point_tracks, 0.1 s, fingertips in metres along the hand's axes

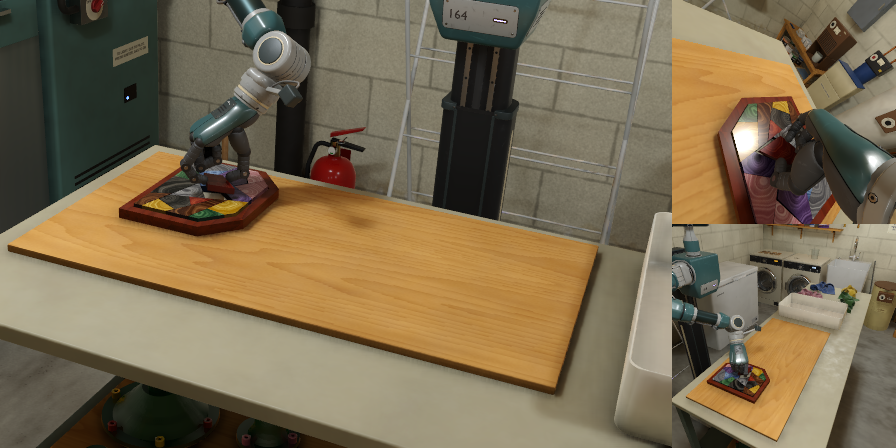R -189 -62 1514, -7 91 42, -93 9 -36, 17, tips 17 25 107, 17 68 108, 7 45 62, -10 43 56, -22 42 51. Base. Camera 656, 7 -90 -43
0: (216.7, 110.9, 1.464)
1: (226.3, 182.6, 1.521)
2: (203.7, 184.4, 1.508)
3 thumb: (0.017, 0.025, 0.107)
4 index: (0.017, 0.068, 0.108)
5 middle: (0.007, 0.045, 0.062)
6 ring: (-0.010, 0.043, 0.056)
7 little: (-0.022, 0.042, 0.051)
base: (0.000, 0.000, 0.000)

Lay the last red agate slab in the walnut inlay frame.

0: (215.7, 112.4, 1.466)
1: (220.7, 184.4, 1.520)
2: (207.3, 185.5, 1.512)
3 thumb: (0.017, 0.030, 0.104)
4 index: (0.018, 0.060, 0.105)
6 ring: (-0.011, 0.042, 0.056)
7 little: (-0.022, 0.042, 0.050)
